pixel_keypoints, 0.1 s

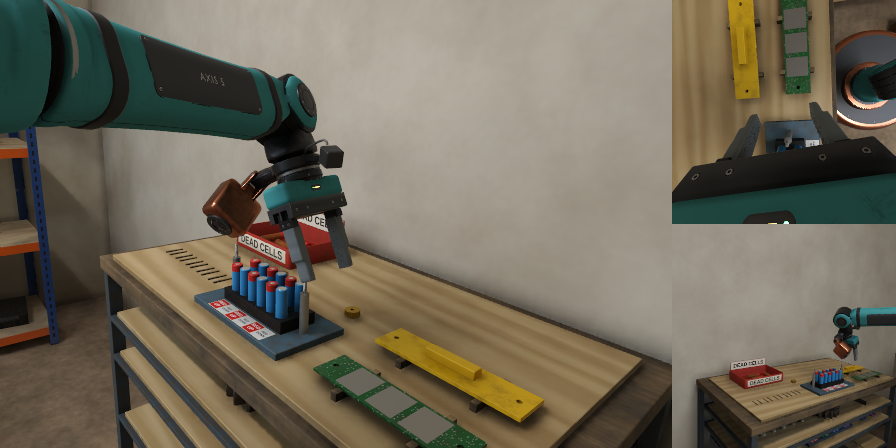R -14 58 668, 28 96 -2, -64 17 -75, 69. Base. Camera 377, 5 -96 -26

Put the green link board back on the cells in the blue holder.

R502456399537582421491610419 B500500500
